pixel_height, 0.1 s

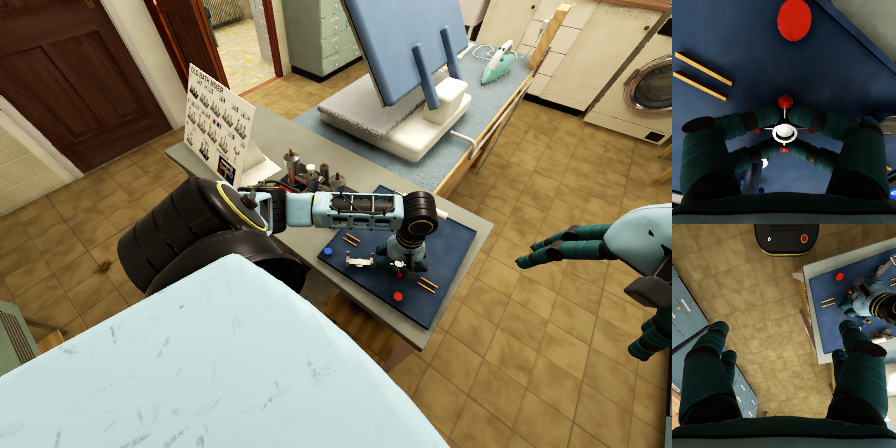R 301 301 121, 0 100 0, -59 0 81, 112, tips 19 -66 131, 19 66 131, -19 66 131, -19 -66 131. L 162 618 317, 1 100 0, -100 1 9, 6, tips 19 11 109, 19 -11 109, -19 -11 109, -19 11 109. Base. Head 54 53. Camera 633, 0 80 59, 100 0 0

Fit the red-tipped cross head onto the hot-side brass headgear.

R586291332 L397266015500500500494t500495500i500505500m500505500r500495500 B500500500
